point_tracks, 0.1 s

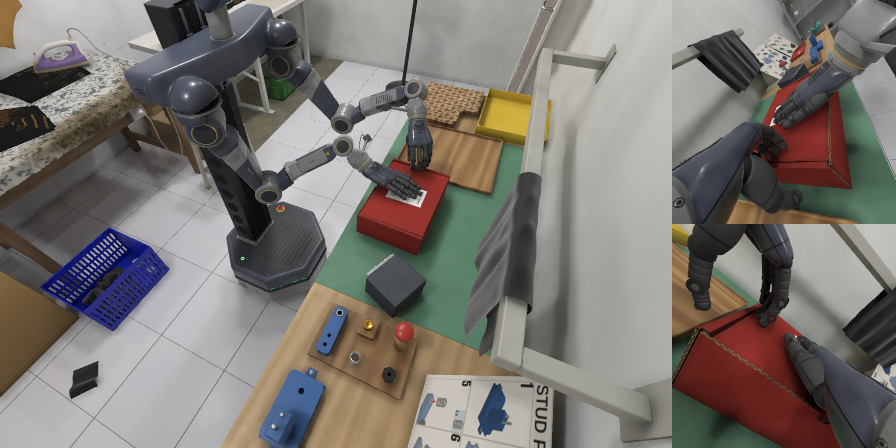R 192 -103 1076, 33 71 62, 81 12 -57, 31, tips 55 104 74, 27 144 96, 4 155 100, -17 145 97, -40 123 85. L 265 -214 1093, 3 78 63, -2 -63 78, 61, tips 14 -9 124, 21 -84 125, 4 -85 125, -13 -85 122, -28 -87 109. Base. Camera 817, -2 -62 -78
0: (382.4, 164.3, 1.002)
1: (384.0, 192.8, 1.090)
2: (397.5, 193.7, 1.061)
3: (0.055, 0.104, 0.074)
4: (0.027, 0.144, 0.096)
5: (0.004, 0.155, 0.100)
6: (-0.017, 0.145, 0.097)
7: (-0.040, 0.123, 0.085)
10: (415.2, 128.6, 1.017)
11: (408.5, 156.4, 1.124)
12: (413.3, 167.4, 1.062)
13: (0.014, -0.009, 0.124)
14: (0.021, -0.084, 0.125)
15: (0.004, -0.085, 0.125)
16: (-0.013, -0.085, 0.122)
17: (-0.028, -0.087, 0.109)
base: (0.000, 0.000, 0.000)

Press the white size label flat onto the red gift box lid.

0: (373.9, 162.6, 1.014)
1: (376.1, 190.8, 1.103)
2: (388.9, 191.8, 1.075)
3: (0.056, 0.105, 0.074)
4: (0.026, 0.143, 0.097)
5: (0.004, 0.154, 0.102)
6: (-0.017, 0.144, 0.097)
10: (415.2, 129.6, 1.019)
11: (408.3, 157.1, 1.126)
12: (413.0, 168.3, 1.064)
13: (0.015, -0.009, 0.124)
15: (0.004, -0.084, 0.125)
